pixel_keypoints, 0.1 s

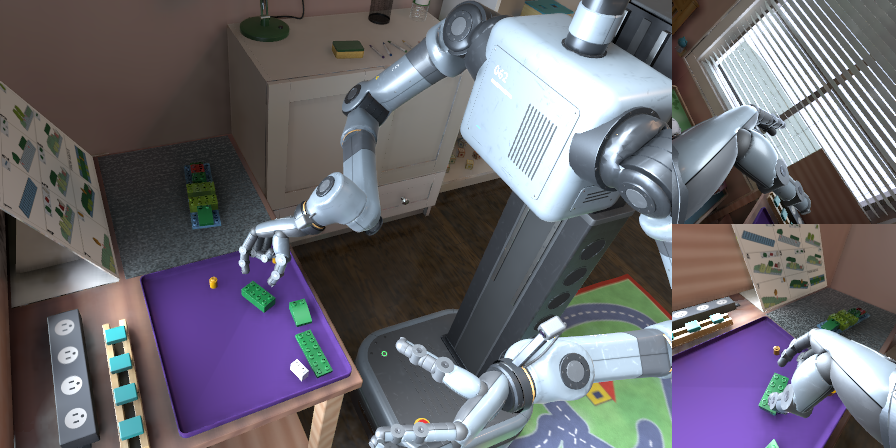R -145 93 999, -29 92 25, -82 -37 43, 26, tips 17 17 123, 26 75 124, 6 44 75, -13 40 66. L 71 195 606, -95 -28 11, 28 -71 65, 96, tips 17 13 122, 29 -106 123, 6 -107 125, -18 -107 121. Base. Camera 849, 10 -71 -70

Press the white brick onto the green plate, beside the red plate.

R456515467445612466426591472t500500500i500500500m500500500r500500499 L660796500 B500500500
